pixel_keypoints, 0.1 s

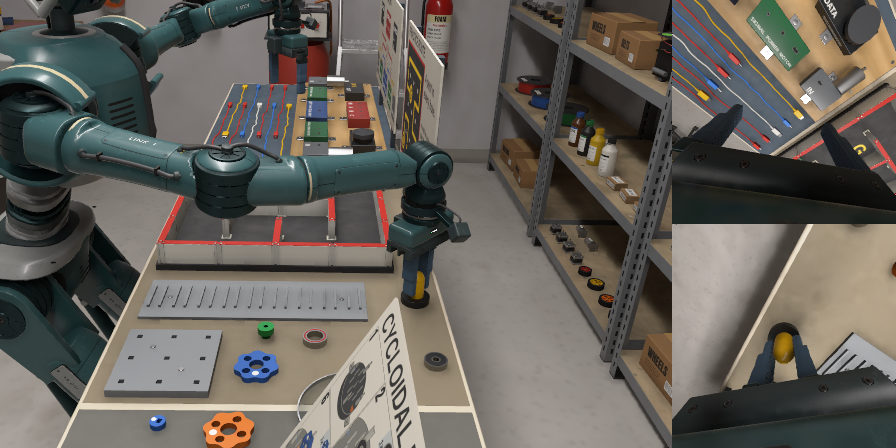R 131 98 1076, -2 89 45, -70 31 -65, 25. L -119 -344 1604, -3 89 45, 59 38 -71, 110. Base. Camera 1448, 3 -89 -45

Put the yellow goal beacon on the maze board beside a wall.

R586479494583574487575581502 L451214500 B500500500
